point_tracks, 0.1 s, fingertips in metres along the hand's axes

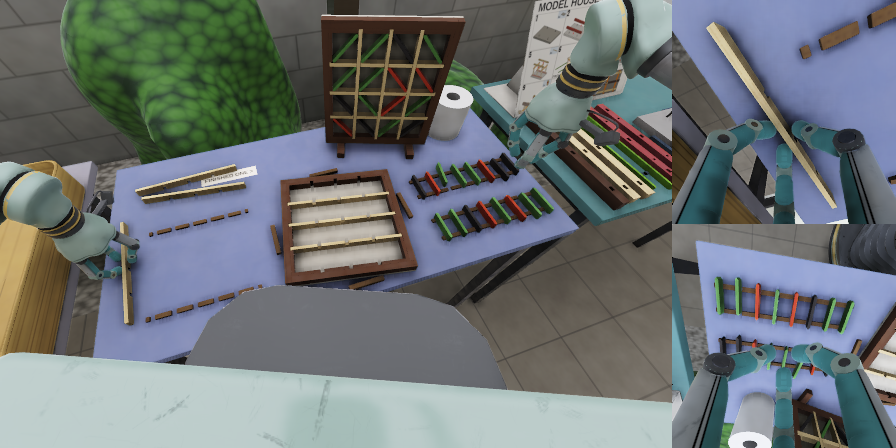R 383 -138 587, 0 54 84, -100 -6 4, 20, tips 0 -18 147, 16 9 146, -16 9 146. L -471 82 631, 0 54 84, 91 -34 22, 20, tips 0 18 147, 15 -9 146, -16 -9 146. Base. Camera 598, 0 -54 -84
0: (561.5, 103.2, 0.486)
1: (532.6, 156.1, 0.586)
2: (512.5, 155.1, 0.588)
3 thumb: (0.000, -0.018, 0.147)
4 index: (0.016, 0.009, 0.146)
5 middle: (-0.016, 0.009, 0.146)
10: (79.1, 232.5, 0.530)
11: (129.9, 257.0, 0.635)
12: (110.1, 263.8, 0.626)
13 thumb: (0.000, 0.018, 0.147)
14 index: (0.015, -0.009, 0.146)
15 middle: (-0.016, -0.009, 0.146)
base: (0.000, 0.000, 0.000)

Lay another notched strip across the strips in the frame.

0: (561.6, 103.1, 0.486)
1: (532.6, 156.1, 0.586)
2: (512.5, 155.1, 0.587)
3 thumb: (0.000, -0.018, 0.146)
10: (79.0, 232.6, 0.530)
11: (127.8, 257.8, 0.634)
12: (112.3, 263.1, 0.627)
13 thumb: (0.000, 0.013, 0.147)
14 index: (0.011, -0.006, 0.146)
15 middle: (-0.012, -0.007, 0.146)
